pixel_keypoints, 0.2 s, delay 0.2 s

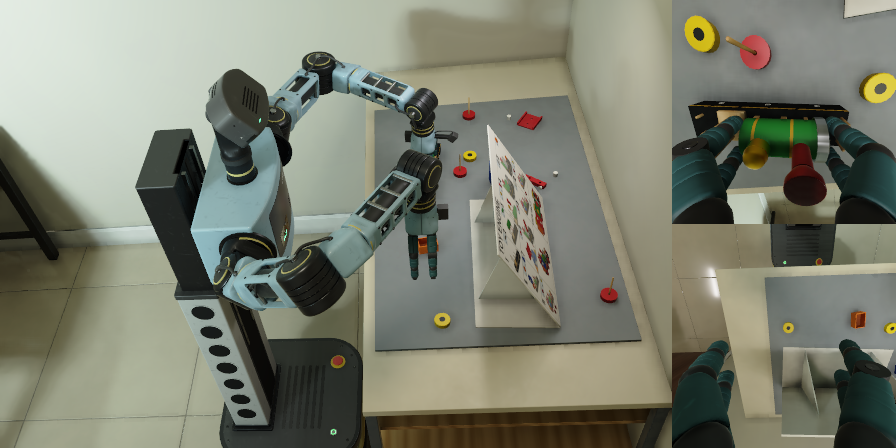R 181 51 1494, 12 68 72, 6 -73 68, 112, tips 19 -66 131, 19 66 131, -19 66 131, -19 -66 131. L 248 -165 1991, 15 62 77, -21 78 -59, 84, tips 19 50 131, 19 -50 131, -19 -50 131, -19 50 131. Base. Camera 2213, -13 -68 -72

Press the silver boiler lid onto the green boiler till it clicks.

R583475500586571500585500500 L586364500585433499590388501t500505500i500495500m500495500r500505500 B500500500
